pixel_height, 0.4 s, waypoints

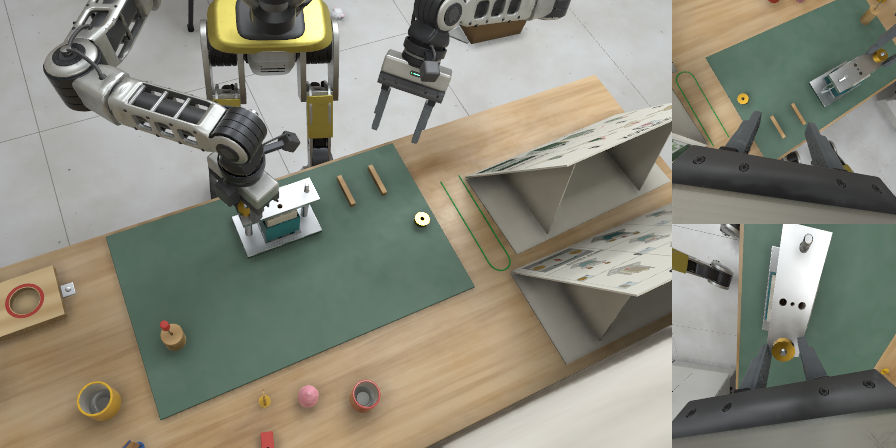R -72 837 449, 0 100 1, 74 1 -67, 38. L 181 769 581, -17 86 -48, -95 -1 32, 62. Base. Camera 959, 9 89 45, 100 -10 0

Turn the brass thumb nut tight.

R245206122500397499500 L396128189 B500500500
